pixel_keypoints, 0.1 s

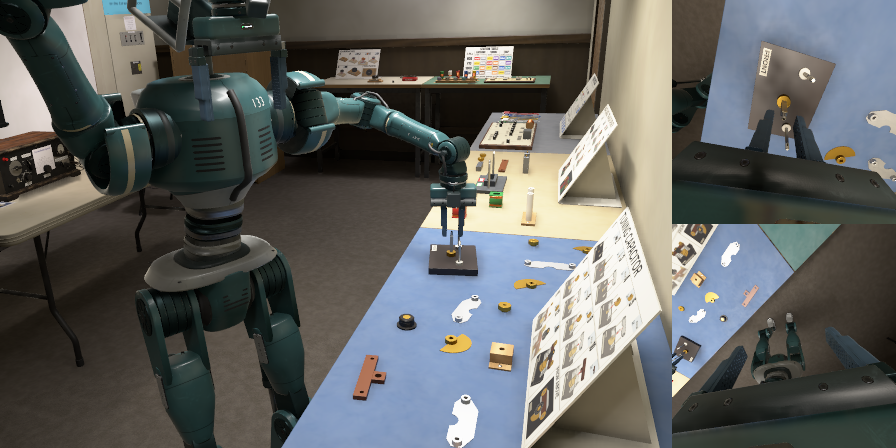R -129 -167 840, 4 94 34, -76 25 -60, 110. L 296 18 1511, 5 94 33, 99 0 -15, 28. Base. Camera 631, -4 -94 -34

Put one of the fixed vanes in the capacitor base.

R400189500 L618439475628507478606509472 B500500500
